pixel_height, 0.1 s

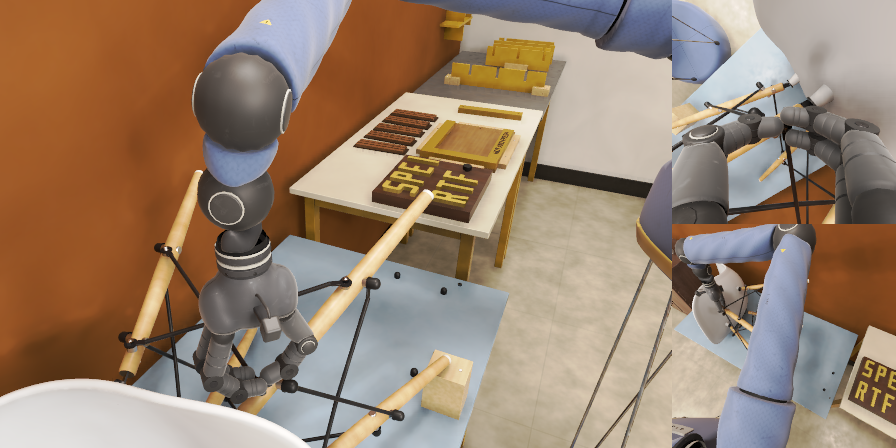R -96 513 465, 2 100 -5, -92 0 -38, 0, tips 0 -12 159, 15 5 157, -15 13 161. Base. Camera 889, 0 51 86, 100 0 0

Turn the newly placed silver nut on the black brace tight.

R258383376500514500500t500499500i500501500m500501500 B500500500
